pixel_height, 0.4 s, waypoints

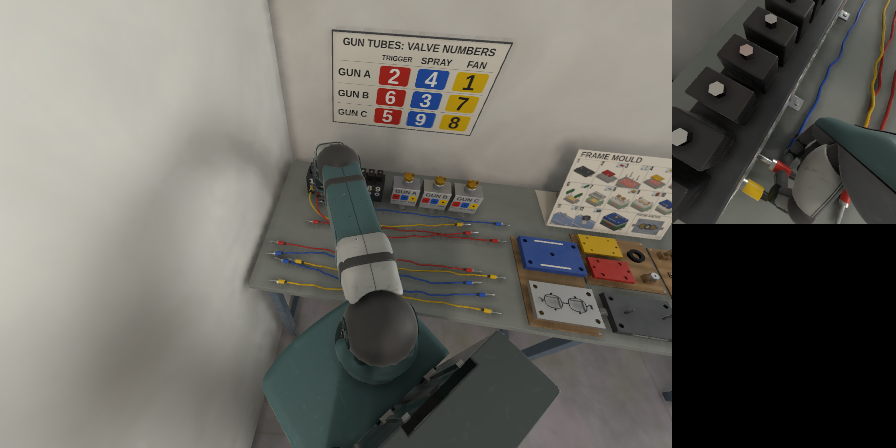R -78 914 786, -59 72 37, 72 67 -17, 1, tips 18 35 106, 19 56 108, 6 45 63. Base. Head -37 55. Camera 953, 0 82 57, 100 0 0

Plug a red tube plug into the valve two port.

R316189044500500500499t504527480i506474479m500500500 B500500500
